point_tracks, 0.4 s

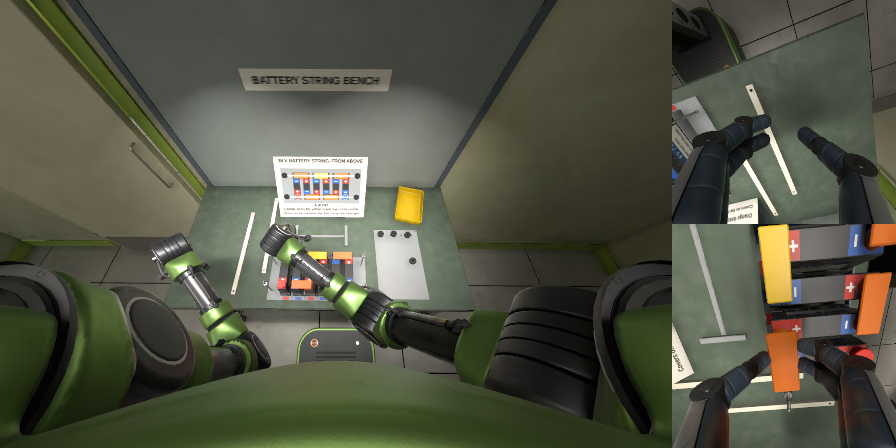R -170 103 875, 0 52 85, 0 85 -52, 27, tips 0 -22 145, 12 22 146, -12 21 147. L -503 155 813, 0 50 87, -91 -37 21, 29, tips 0 24 146, 12 -22 147, -12 -22 147. Base. Head 0 60. Camera 1834, 0 -50 -87
0: (285.6, 234.7, 0.772)
1: (292.1, 243.9, 0.887)
2: (290.8, 254.8, 0.863)
3: (0.000, -0.022, 0.145)
4: (0.012, 0.022, 0.146)
5: (-0.012, 0.021, 0.147)
10: (176.1, 253.2, 0.709)
11: (191.3, 263.0, 0.818)
12: (201.7, 268.5, 0.808)
13: (0.000, 0.024, 0.146)
14: (0.012, -0.022, 0.147)
15: (-0.012, -0.022, 0.147)
base: (0.000, 0.000, 0.000)
head: (-0.001, 1.048)

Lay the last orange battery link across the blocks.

0: (286.1, 237.2, 0.788)
1: (292.0, 247.6, 0.899)
2: (291.1, 254.9, 0.882)
3: (0.000, -0.007, 0.139)
4: (0.012, 0.010, 0.142)
5: (-0.012, 0.008, 0.142)
10: (176.4, 253.1, 0.709)
11: (191.4, 262.9, 0.818)
12: (202.0, 268.5, 0.808)
14: (0.012, -0.023, 0.147)
15: (-0.012, -0.023, 0.147)
head: (-0.002, 1.046)
